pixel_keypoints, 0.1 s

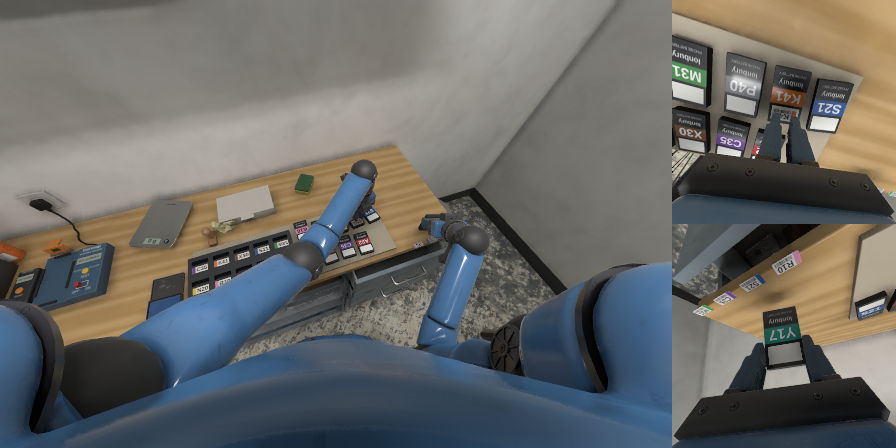R 337 -8 779, -1 -22 98, -100 1 -1, 51. L 82 -31 846, 0 54 84, 90 -36 23, 13. Base. Camera 764, 0 -54 -84

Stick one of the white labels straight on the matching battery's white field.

R612508500603496500586495499 L522457498522485499515490498 B500500500
